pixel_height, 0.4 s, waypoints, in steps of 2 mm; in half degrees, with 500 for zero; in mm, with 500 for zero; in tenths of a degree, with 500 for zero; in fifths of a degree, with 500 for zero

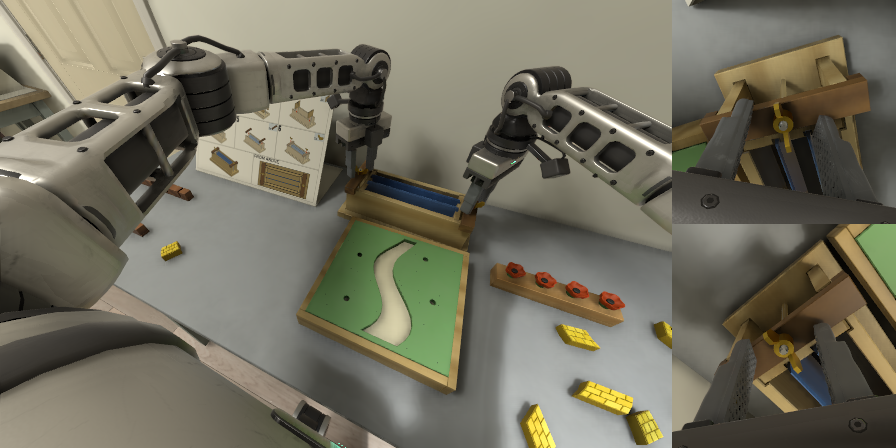R 286 336 375, 1 100 0, -80 1 -60, 44. L 59 335 494, 1 100 0, 84 -1 55, 45. Base. Head 26 47. Camera 1299, 0 73 68, 100 0 0

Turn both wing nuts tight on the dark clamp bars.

R475199483500500500501 L360166483500500500501
